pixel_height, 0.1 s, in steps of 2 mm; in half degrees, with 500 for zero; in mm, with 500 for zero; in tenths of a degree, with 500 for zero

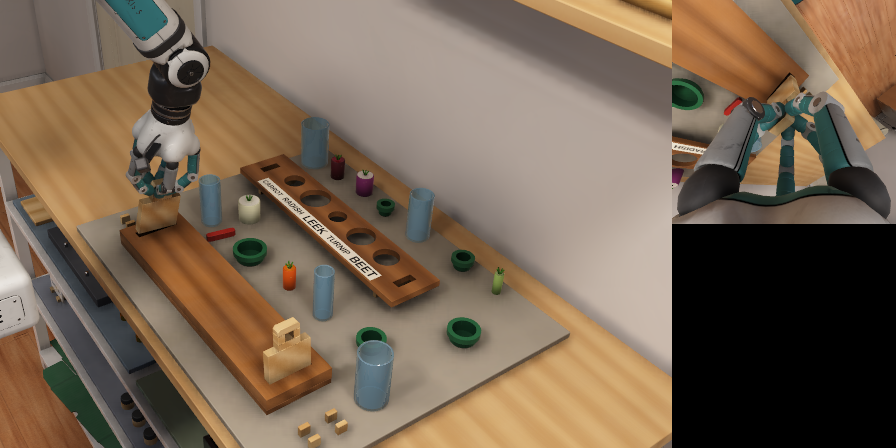R -263 740 1135, -23 97 12, -38 -20 90, 12, tips 0 -10 145, 14 -4 143, 7 13 143, -5 16 144, -12 -8 141. Base. Camera 1729, 2 58 82, 100 -4 0

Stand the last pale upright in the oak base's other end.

R157186494500500500488t500513492i488503493m493487491r505484491l507507495 B500500500
